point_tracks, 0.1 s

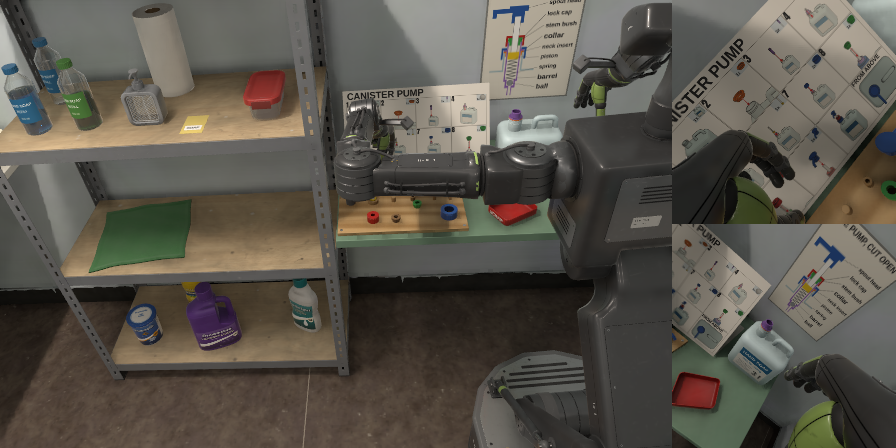R 569 -243 1233, 8 76 65, -4 -64 76, 96, tips 15 -12 123, 21 106 124, 4 106 125, -13 107 122, -28 104 102. L 136 -184 1517, 9 75 65, -34 64 -69, 30, tips 15 -24 124, 24 -69 125, 6 -69 125, -10 -40 66, -21 -39 59. Base. Camera 1742, -9 -76 -65
0: (600.9, 64.1, 1.156)
1: (599.2, 128.0, 1.189)
2: (578.8, 102.4, 1.277)
3: (0.015, -0.012, 0.123)
4: (0.021, 0.106, 0.124)
5: (0.004, 0.106, 0.125)
6: (-0.013, 0.107, 0.122)
7: (-0.028, 0.104, 0.102)
10: (382.6, 118.2, 1.439)
11: (381.6, 161.4, 1.500)
12: (386.6, 151.3, 1.534)
13: (0.015, -0.024, 0.124)
14: (0.024, -0.069, 0.125)
15: (0.006, -0.069, 0.125)
16: (-0.010, -0.040, 0.066)
17: (-0.021, -0.039, 0.059)
base: (0.000, 0.000, 0.000)

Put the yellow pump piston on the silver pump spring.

0: (601.1, 64.1, 1.156)
1: (599.2, 128.0, 1.189)
2: (578.9, 102.4, 1.277)
10: (371.2, 128.5, 1.448)
11: (370.4, 171.1, 1.509)
12: (376.0, 160.9, 1.543)
13: (0.015, -0.025, 0.124)
